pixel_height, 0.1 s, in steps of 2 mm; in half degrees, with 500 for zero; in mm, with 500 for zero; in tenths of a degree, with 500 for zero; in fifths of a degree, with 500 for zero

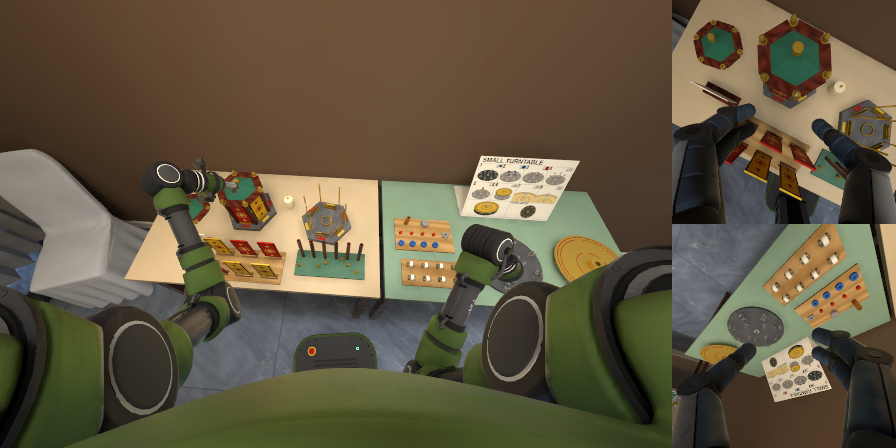R 438 664 238, 28 91 32, -75 0 66, 61, tips 0 -40 145, 12 38 147, -12 38 147. L -396 663 499, -13 91 40, 95 0 31, 62, tips 0 40 145, 12 -39 146, -12 -39 146. Base. Head -3 60. Camera 1823, 0 87 50, 100 0 0

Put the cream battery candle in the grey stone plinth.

R485265580500500500501t500499500i500500500m500500500 L220193580500500500501t500500500i500500500m500500500 B518463435
